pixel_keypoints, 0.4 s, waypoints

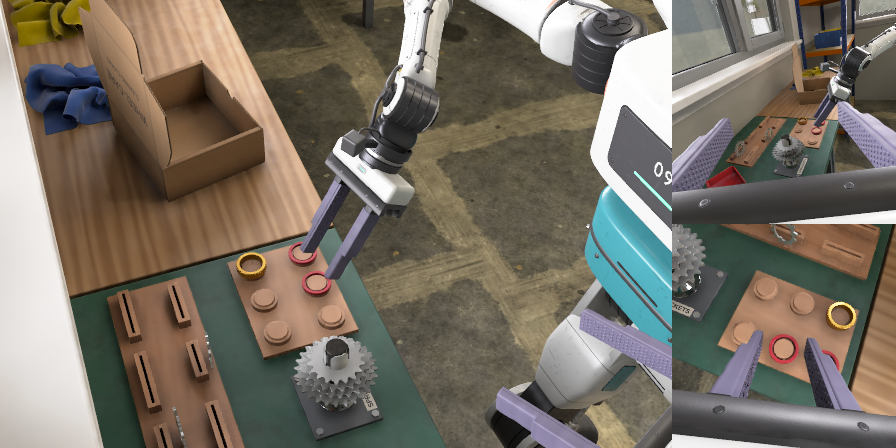R -19 48 1366, -46 81 37, -58 -59 57, 51. L 213 136 930, -71 -41 58, 70 -49 52, 128. Camera 1099, 0 -69 -73

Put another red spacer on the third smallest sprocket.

R517479518492600518465555517 L824801500
